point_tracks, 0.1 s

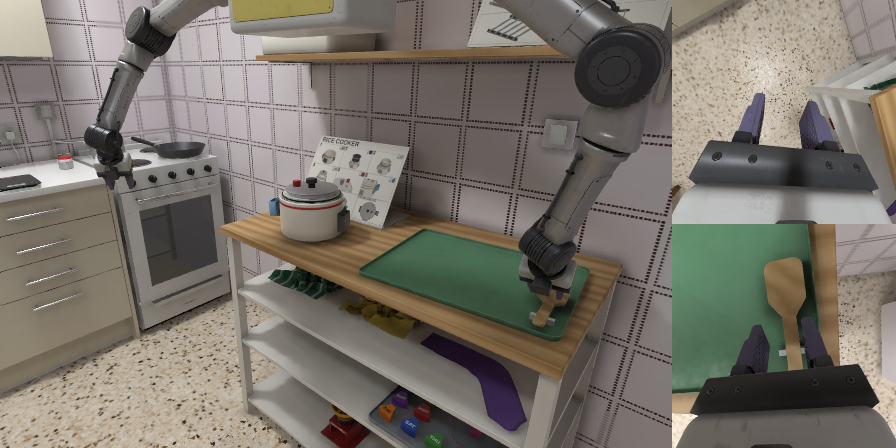R 459 135 902, 39 53 75, 80 21 -57, 42. L -679 -130 1315, -10 65 76, 98 -7 19, 45. Base. Camera 1372, 0 -94 -35
0: (546.0, 259.6, 0.812)
1: (531.3, 281.2, 0.920)
2: (562.4, 289.7, 0.885)
10: (108.6, 152.6, 1.224)
11: (131.3, 181.5, 1.321)
12: (109.3, 182.5, 1.308)
base: (0.000, 0.000, 0.000)

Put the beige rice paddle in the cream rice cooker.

0: (547.8, 261.9, 0.808)
1: (533.5, 283.6, 0.915)
2: (564.0, 292.1, 0.881)
10: (108.5, 152.6, 1.224)
11: (131.3, 181.4, 1.321)
12: (109.2, 182.5, 1.308)
